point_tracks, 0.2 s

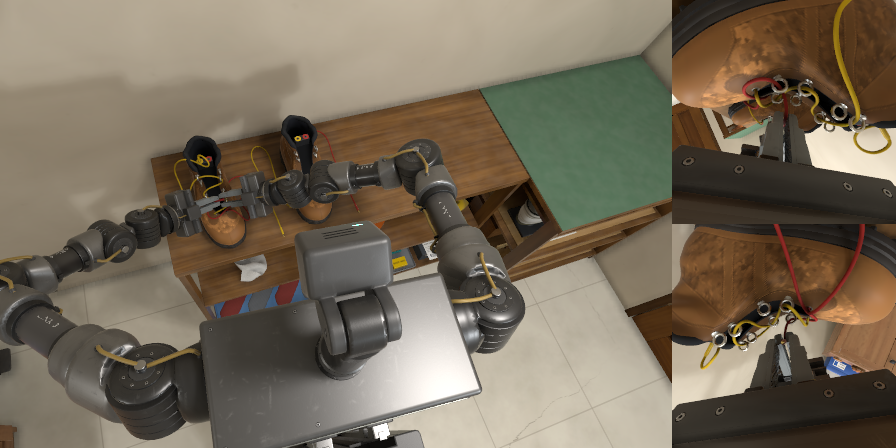R -292 -65 1172, -92 10 37, 21 94 26, 14. L -324 -59 1174, 57 -33 75, -21 -94 -26, 4. Base. Camera 1196, 10 -42 -90
0: (263.9, 192.7, 1.127)
1: (223.0, 192.3, 1.168)
2: (226.5, 204.6, 1.177)
10: (174.6, 215.4, 1.084)
11: (211.5, 196.4, 1.171)
12: (214.1, 205.3, 1.177)
base: (0.000, 0.000, 0.000)

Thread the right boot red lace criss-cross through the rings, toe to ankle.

0: (268.1, 192.1, 1.125)
1: (227.0, 191.7, 1.165)
2: (230.5, 204.1, 1.174)
10: (174.8, 215.5, 1.084)
11: (211.7, 197.3, 1.171)
12: (213.9, 204.5, 1.177)
